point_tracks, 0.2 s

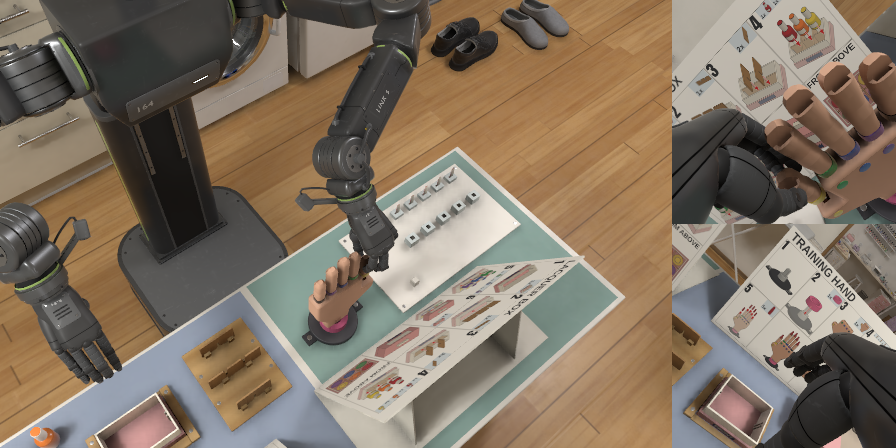R -344 169 864, -4 53 85, 62 68 -39, 81, tips 13 -10 103, 18 89 104, 3 90 105, -11 90 102, -24 88 86. L 53 63 1034, -4 53 85, -62 -68 40, 12, tips 13 -25 104, 21 -49 106, 6 -50 105, -8 -36 47, -18 -35 43. Base. Camera 1880, 4 -53 -85
0: (68.3, 305.8, 0.763)
1: (80.2, 314.5, 0.884)
2: (112.9, 367.2, 0.845)
3: (0.013, -0.010, 0.103)
4: (0.018, 0.089, 0.104)
5: (0.003, 0.090, 0.105)
6: (-0.011, 0.090, 0.102)
7: (-0.024, 0.088, 0.086)
10: (371.9, 222.5, 0.932)
11: (359.8, 253.0, 1.040)
12: (371.6, 266.2, 1.027)
13: (0.013, -0.025, 0.104)
14: (0.021, -0.049, 0.106)
15: (0.006, -0.050, 0.105)
16: (-0.008, -0.036, 0.047)
17: (-0.018, -0.035, 0.043)
base: (0.000, 0.000, 0.000)

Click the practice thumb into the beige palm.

0: (68.2, 306.0, 0.763)
1: (80.1, 314.6, 0.884)
2: (112.8, 367.3, 0.845)
10: (373.2, 222.9, 0.933)
11: (362.0, 255.9, 1.038)
12: (369.8, 264.2, 1.030)
13: (0.016, -0.044, 0.098)
14: (0.018, -0.040, 0.102)
15: (0.005, -0.042, 0.101)
16: (-0.008, -0.036, 0.046)
